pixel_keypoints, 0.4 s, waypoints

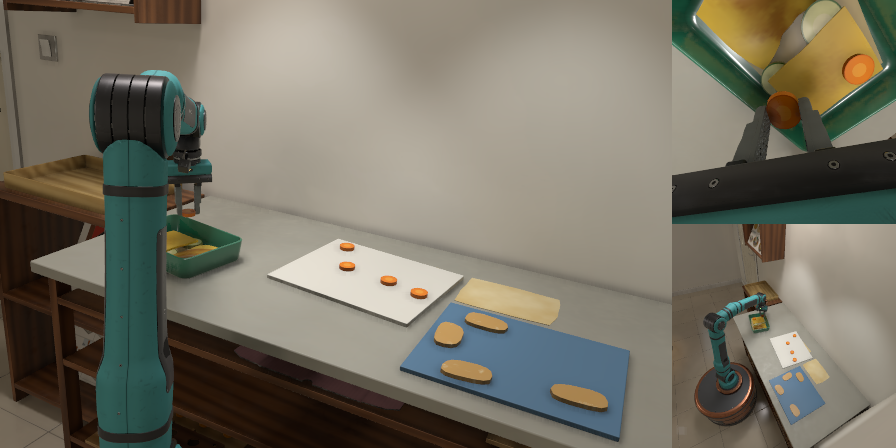R -365 -36 1528, -6 94 33, -93 7 -36, 32. Camera 600, 7 -94 -33

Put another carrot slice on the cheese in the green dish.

R333403508344472507326474509
